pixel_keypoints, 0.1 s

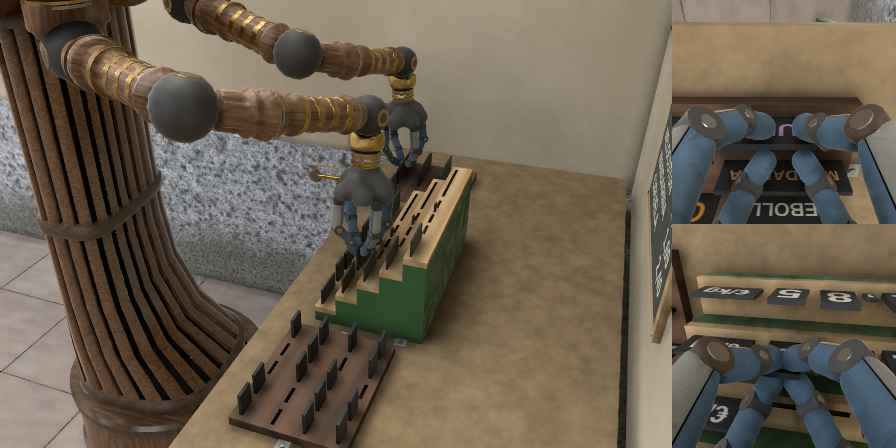R 54 48 1416, -3 93 36, 91 -12 39, 7, tips 0 -14 177, 13 -1 177, -1 13 177, -13 1 177. L 198 -190 1924, 8 87 49, -40 -42 81, 28, tips 0 24 179, 24 0 179, 0 -24 179, -24 0 179. Base. Camera 880, -1 -86 -51

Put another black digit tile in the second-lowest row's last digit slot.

R527455502519536503528534501t499513492i483510489m506482489r519490487 L566342500562396502572406498i501500500m500500500r499500499 B500500500
